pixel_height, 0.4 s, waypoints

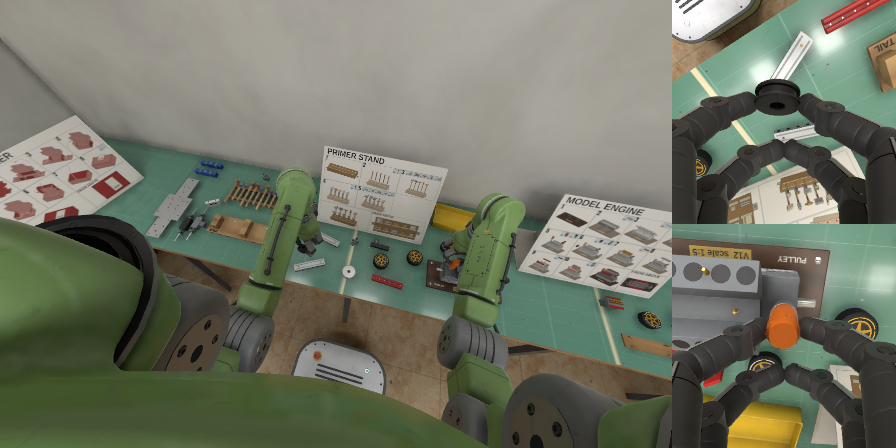R 378 717 313, 1 100 0, -99 1 15, 17, tips 18 -16 147, 18 16 146, -18 7 143, -18 -7 143. L -89 657 336, -1 100 0, -70 -1 71, 26, tips 18 16 147, 18 -26 146, -18 -6 144, -18 7 144. Base. Camera 848, 0 85 52, 100 0 0

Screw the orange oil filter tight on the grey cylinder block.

R458259130500599500484t500509497i500488496m500498499r500502499 L306241191500500500485t500491497i500514496m500506497r500494497 B500500500
